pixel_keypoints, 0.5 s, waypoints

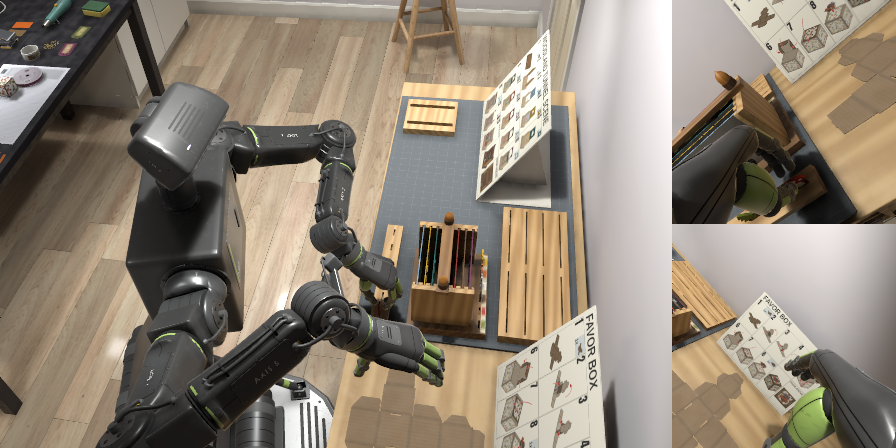R 96 225 1071, 7 67 74, 100 -10 -1, 96, tips 15 -12 123, 21 106 124, 4 106 125, -13 107 122, -28 104 102. L 99 174 1537, 7 66 75, -97 -11 19, 12, tips 15 -34 124, 24 -61 125, 6 -61 125, -10 -40 66, -21 -39 59. Base. Camera 1332, -7 -67 -74

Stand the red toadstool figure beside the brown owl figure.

R559648500t500500500 L541570507538617506548620507t500495501i500505500m500504500r500500500l500500500 B500500500
